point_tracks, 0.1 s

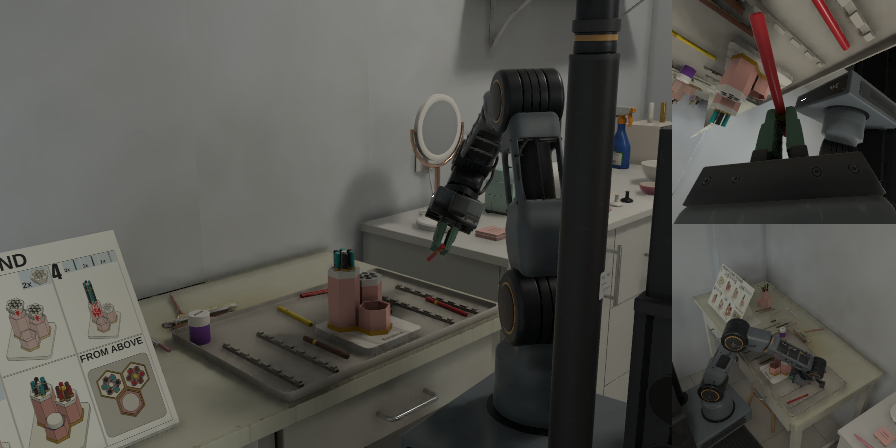R 202 41 1404, -37 88 -28, 92 39 0, 9. Base. Camera 537, -2 -97 -25
0: (460.8, 189.8, 1.437)
1: (433.3, 241.5, 1.404)
2: (447.3, 247.4, 1.404)
base: (0.000, 0.000, 0.000)

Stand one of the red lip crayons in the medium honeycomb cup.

0: (456.9, 185.7, 1.434)
1: (424.7, 233.1, 1.396)
2: (437.6, 239.6, 1.392)
